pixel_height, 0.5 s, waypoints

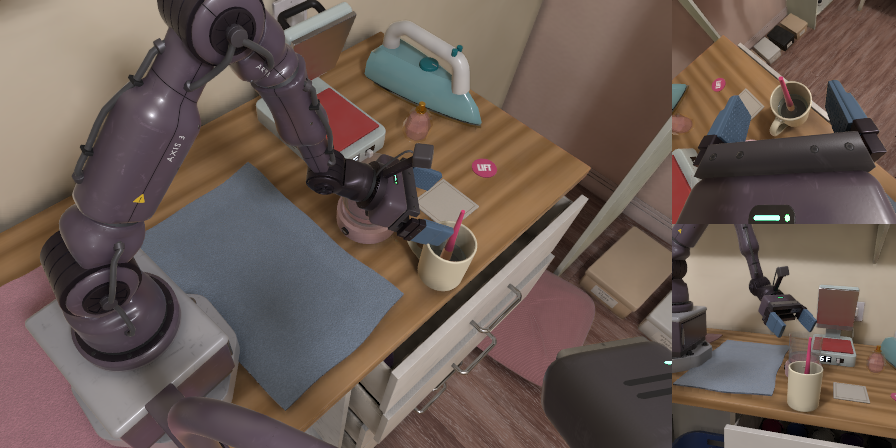R 165 597 465, 89 45 3, 4 0 -100, 94. Camera 792, 3 81 58, 100 -3 0

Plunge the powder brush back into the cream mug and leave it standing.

R425195218500500500500
